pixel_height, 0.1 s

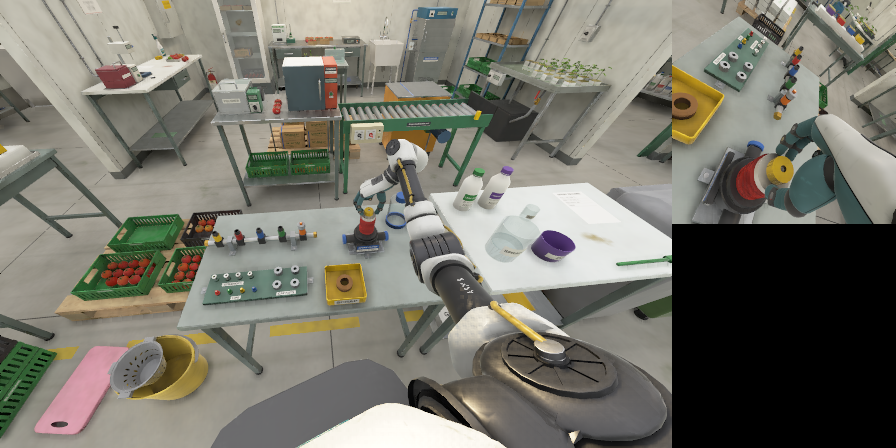R 115 535 577, 0 100 -1, -100 0 4, 38, tips 15 20 125, 23 73 125, 6 73 126, -10 41 66, -21 39 59. Base. Head -22 46. Camera 685, 0 72 69, 100 0 0

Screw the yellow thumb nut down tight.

R368210151500481500501t500500500i500501500m500500500r500500500l500500500 B500500500
